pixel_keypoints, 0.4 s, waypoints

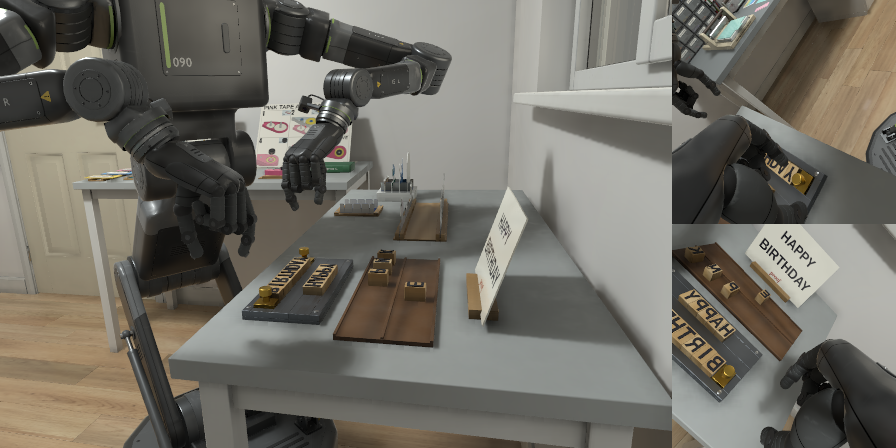R -146 29 607, 5 97 25, 100 -3 -5, 28, tips 15 17 124, 15 77 126, 6 43 72, -10 40 64, -21 38 57. L -53 -43 875, 4 97 24, 70 -20 68, 26, tips 15 -19 125, 15 -75 126, 6 -45 71, -10 -40 64, -21 -39 58. Base. Camera 292, -4 -97 -25

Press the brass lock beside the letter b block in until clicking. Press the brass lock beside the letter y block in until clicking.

R365384480355530482397529481t500499500i500501500m500500502r500500502l500500501 L467357505481454508460460503t500501500i500499500m500501503r500500501l500500501 B500500500
